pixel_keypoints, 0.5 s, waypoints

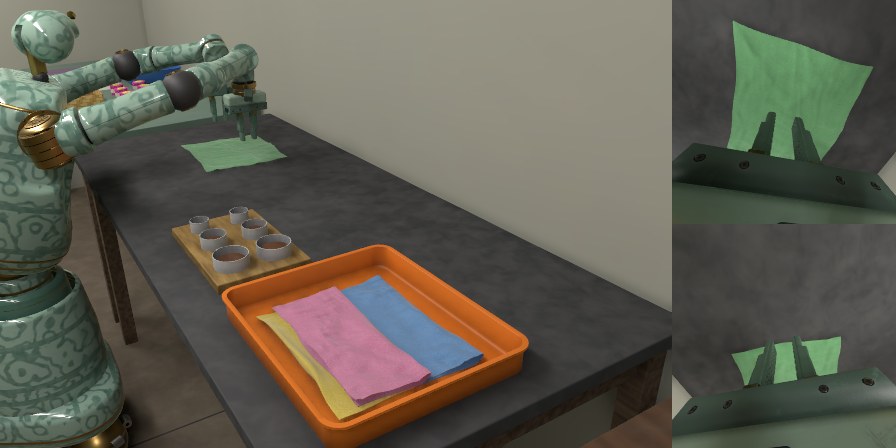R -250 -252 1778, 3 91 41, -88 22 -43, 23. L -366 -337 1977, 2 92 40, 88 -21 43, 24. Base. Camera 606, -4 -91 -41

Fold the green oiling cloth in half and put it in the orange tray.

R408304500419365500405369500 L381283500391339500378341500 B503565499
